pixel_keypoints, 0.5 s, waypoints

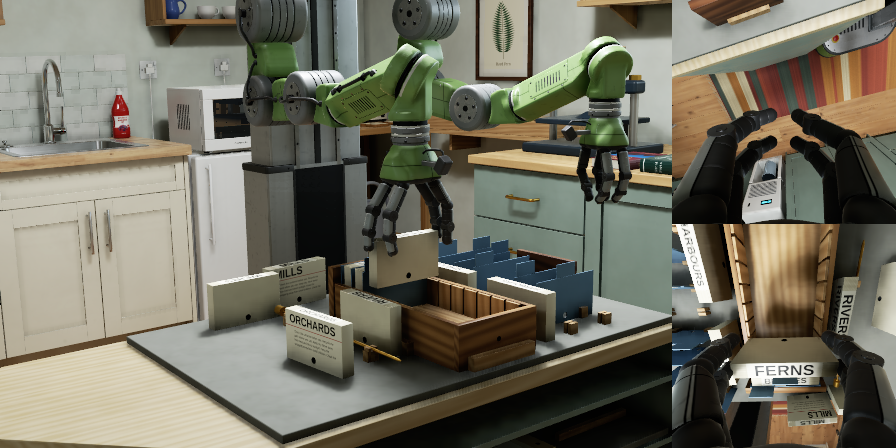R 118 22 1389, 3 98 19, -82 13 -55, 93, tips 18 -58 149, 18 51 150, -18 68 147, -18 -68 147. L 513 -56 1708, 2 98 18, -30 -16 94, 15, tips 18 15 146, 18 -16 146, -18 -16 147, -18 16 147. Base. Camera 446, -3 -98 -19

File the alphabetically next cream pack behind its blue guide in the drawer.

R570407504598513503543528503t500500500i500500500m500484504r500516504 L765362500757453502770457498t500501501i500500501m500500500r500500500 B500500500
